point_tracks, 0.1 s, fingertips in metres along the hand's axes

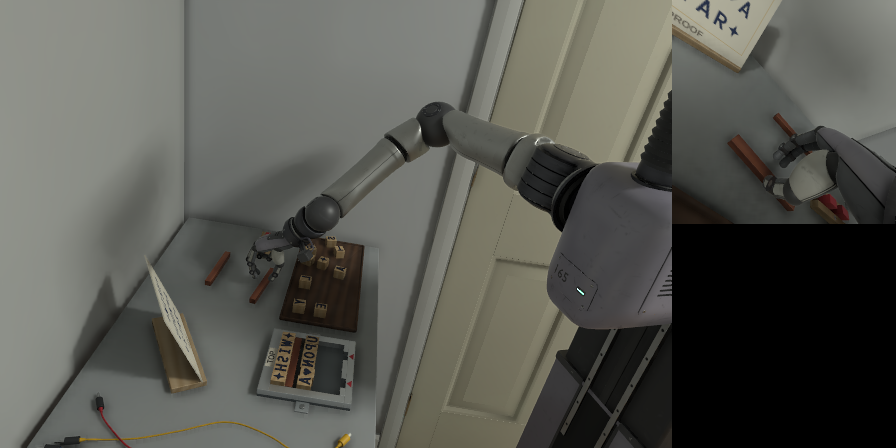R -155 109 1141, -19 85 49, -95 -28 12, 20, tips 13 23 104, 20 56 105, 5 56 105, -8 34 56. Base. Camera 1495, 14 -87 -48
0: (270.1, 226.0, 1.082)
1: (271.8, 276.2, 1.138)
2: (254.2, 270.7, 1.143)
3 thumb: (0.013, 0.023, 0.104)
4 index: (0.020, 0.056, 0.105)
5 middle: (0.005, 0.056, 0.105)
6 ring: (-0.008, 0.034, 0.056)
base: (0.000, 0.000, 0.000)

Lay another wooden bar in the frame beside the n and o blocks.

0: (269.3, 234.1, 1.091)
1: (271.0, 283.6, 1.147)
2: (253.4, 278.1, 1.152)
6 ring: (-0.008, 0.035, 0.055)
